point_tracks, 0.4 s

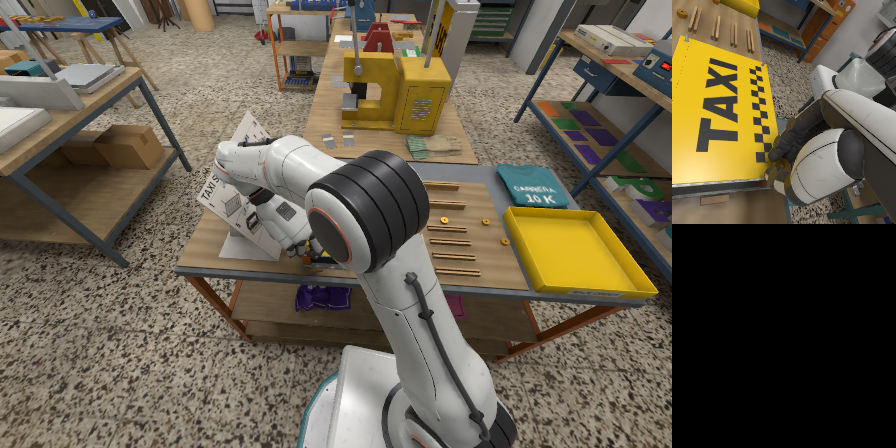R -86 62 736, 5 59 80, 82 43 -37, 12, tips 28 49 176, 34 76 177, 10 89 179, -14 61 79, -31 60 72. Base. Head 11 51. Camera 708, 0 -63 -78
0: (298.0, 219.2, 0.640)
1: (300.6, 242.1, 0.742)
2: (309.4, 247.3, 0.730)
3: (0.028, 0.049, 0.176)
4: (0.034, 0.076, 0.177)
5: (0.010, 0.089, 0.179)
6: (-0.014, 0.061, 0.079)
7: (-0.031, 0.060, 0.072)
base: (0.000, 0.000, 0.000)
head: (0.200, 0.887)

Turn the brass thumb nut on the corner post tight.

0: (297.4, 220.5, 0.640)
1: (297.9, 242.2, 0.745)
2: (310.5, 249.7, 0.728)
3: (0.024, 0.040, 0.176)
4: (0.034, 0.089, 0.177)
5: (0.009, 0.094, 0.178)
6: (-0.014, 0.058, 0.083)
7: (-0.030, 0.058, 0.076)
base: (0.000, 0.000, -0.001)
